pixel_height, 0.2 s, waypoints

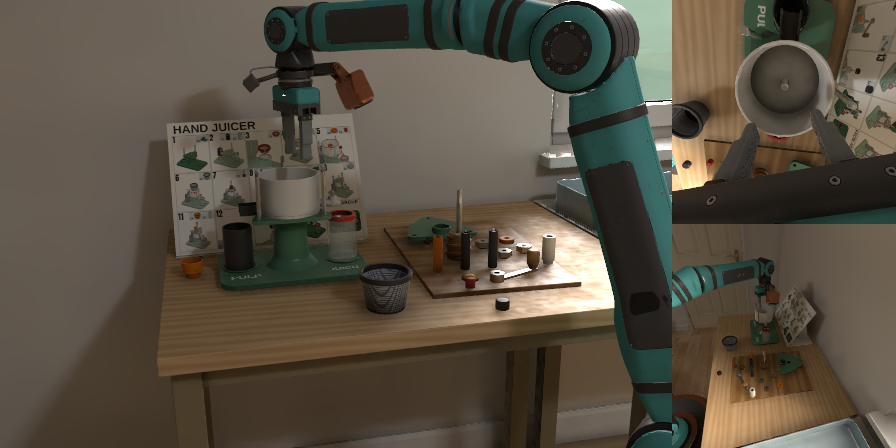R -81 263 1378, 0 100 0, -49 0 87, 57. Camera 505, -1 29 96, 100 3 0

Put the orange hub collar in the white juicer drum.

R331143249500500500489
